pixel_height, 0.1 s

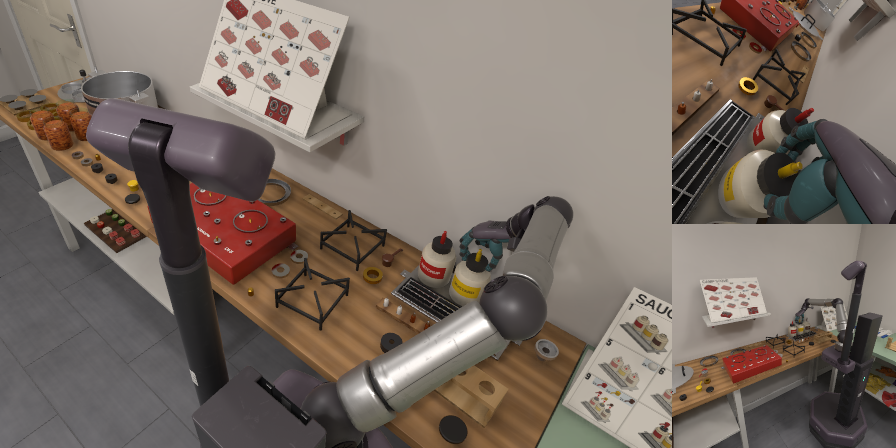R 395 804 818, 0 100 0, -76 0 65, 46, tips 15 16 125, 24 77 125, 6 76 125, -10 40 60, -21 40 55. Base. Camera 942, 3 65 76, 100 -5 0

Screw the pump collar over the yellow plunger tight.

R476259138500554500485t501513498i500495499m500494499r500501497l500501499 B500500500
